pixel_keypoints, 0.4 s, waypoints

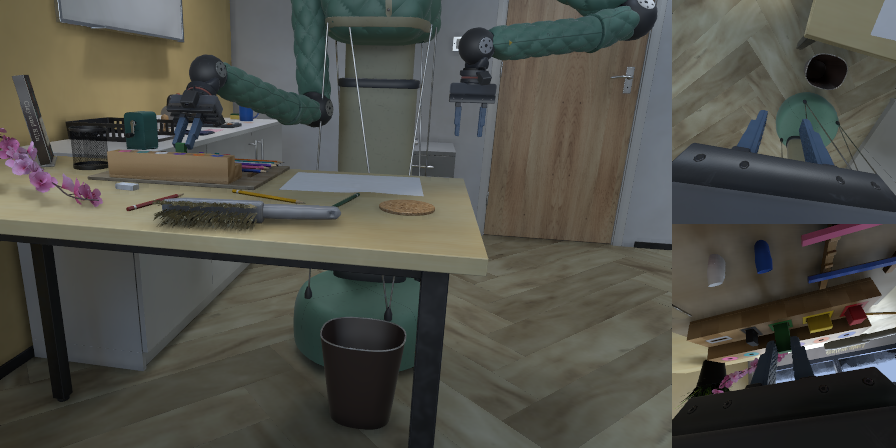R -337 -180 1112, -14 87 -47, 98 7 -17, 20. L 342 -239 1300, -3 96 28, -98 -8 17, 46. Base. Camera 958, 2 -96 -27

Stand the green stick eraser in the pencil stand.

R363326503337387505360388502 L635289500617360500643362500 B500500500
